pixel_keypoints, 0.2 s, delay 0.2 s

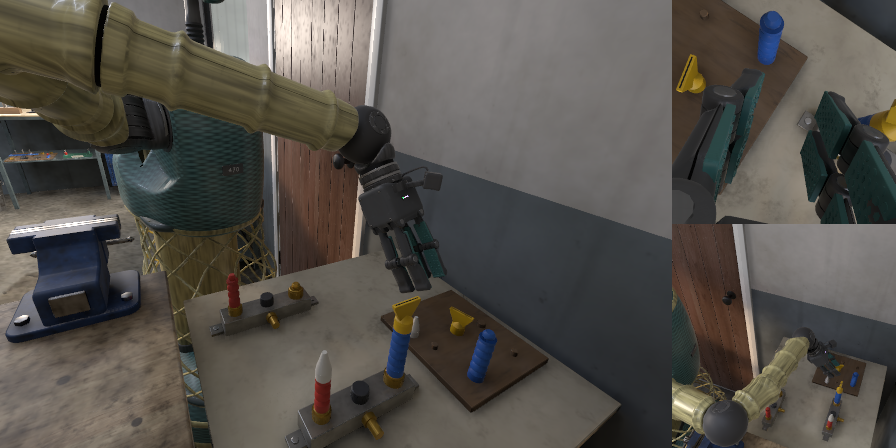R 130 76 494, 39 92 0, -68 29 -68, 39. Base. Camera 434, 5 -91 -41

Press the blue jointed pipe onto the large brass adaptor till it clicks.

R593501440637591458630622439 B500500500
